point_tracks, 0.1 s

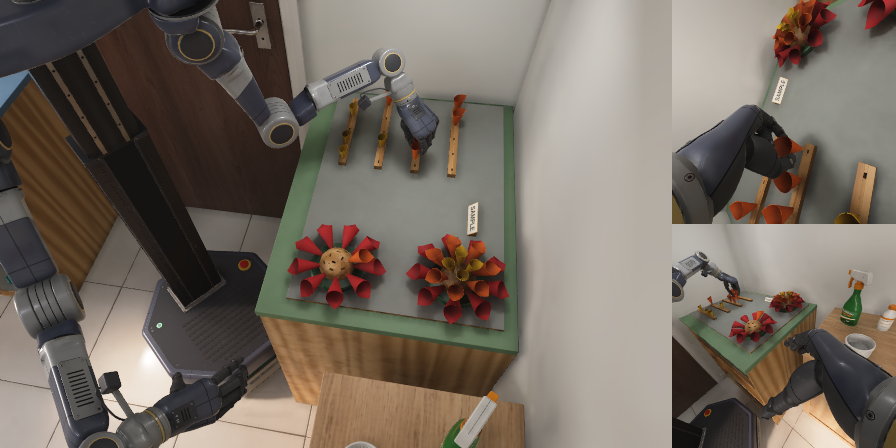R -233 269 909, -1 -17 99, 98 -21 -3, 96, tips 15 -12 123, 21 106 124, 4 106 125, -13 107 122, -28 104 102. L 210 -201 1295, 15 47 87, -60 -66 46, 11, tips 15 -28 124, 16 -64 125, 6 -44 69, -10 -40 61, -21 -40 55. Base. Camera 1066, -5 -56 -83
0: (189.2, 404.8, 0.791)
1: (176.9, 376.4, 0.911)
2: (238.4, 363.7, 0.908)
3: (0.015, -0.012, 0.123)
4: (0.021, 0.106, 0.124)
5: (0.004, 0.106, 0.125)
6: (-0.013, 0.107, 0.122)
7: (-0.028, 0.104, 0.102)
10: (415.1, 115.7, 1.191)
11: (411.7, 142.6, 1.302)
12: (419.6, 149.4, 1.288)
13: (0.015, -0.028, 0.124)
14: (0.016, -0.064, 0.125)
15: (0.006, -0.044, 0.069)
16: (-0.010, -0.040, 0.061)
17: (-0.021, -0.040, 0.055)
base: (0.000, 0.000, 0.000)

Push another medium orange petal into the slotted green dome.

0: (189.0, 404.9, 0.791)
1: (176.8, 376.5, 0.911)
2: (238.2, 363.7, 0.908)
10: (412.9, 112.8, 1.177)
11: (409.3, 142.9, 1.285)
12: (415.2, 146.9, 1.276)
13: (0.016, -0.036, 0.122)
14: (0.017, -0.057, 0.123)
15: (0.006, -0.044, 0.066)
16: (-0.010, -0.040, 0.058)
17: (-0.021, -0.040, 0.053)
